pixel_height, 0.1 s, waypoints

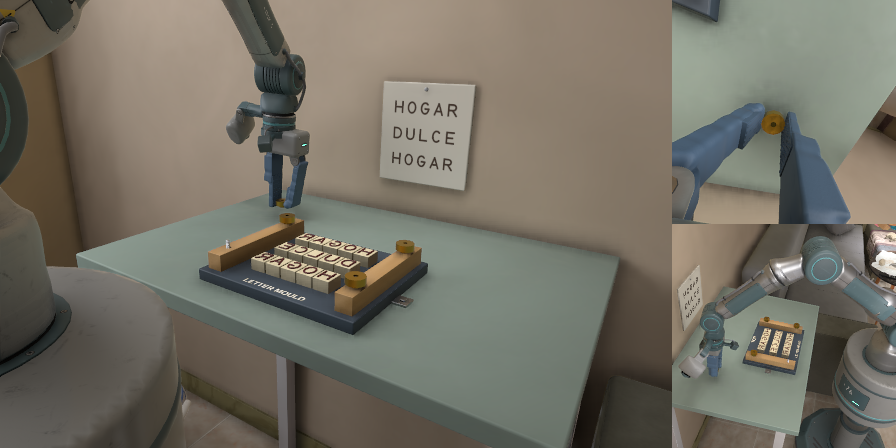R -115 275 952, -5 100 5, -85 -7 52, 26. Base. Camera 311, 1 32 95, 100 -2 0

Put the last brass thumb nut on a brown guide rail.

R275183075501451497488 B500500500
